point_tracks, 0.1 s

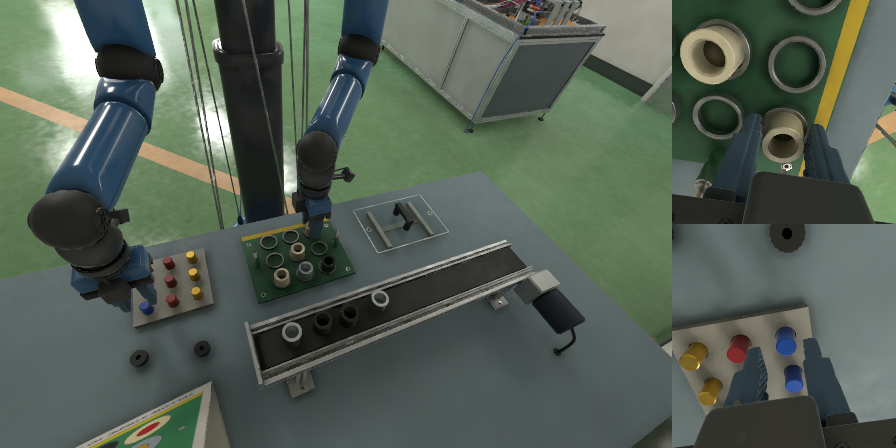R -359 136 552, -12 63 76, -91 23 -33, 32. L -60 5 745, -11 64 76, -39 -73 56, 37. Base. Camera 614, 12 -64 -76
0: (107.7, 262.7, 0.461)
1: (153.5, 293.6, 0.561)
2: (121.2, 302.5, 0.544)
10: (313.3, 189.9, 0.654)
11: (306.6, 216.8, 0.761)
12: (314.6, 234.0, 0.729)
base: (0.000, 0.000, 0.000)

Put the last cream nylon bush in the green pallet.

0: (107.5, 262.7, 0.460)
1: (153.3, 293.5, 0.561)
2: (121.0, 302.4, 0.543)
10: (313.3, 190.0, 0.654)
11: (305.9, 215.2, 0.764)
12: (315.5, 235.9, 0.726)
